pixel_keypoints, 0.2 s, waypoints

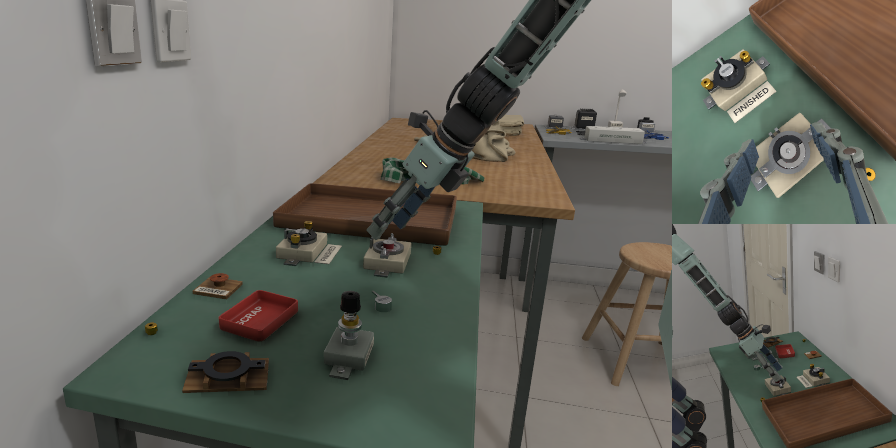R 98 -3 936, -44 66 61, 64 -24 73, 67. Camera 388, 1 -94 -34

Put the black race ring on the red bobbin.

R591418497534502484572479510
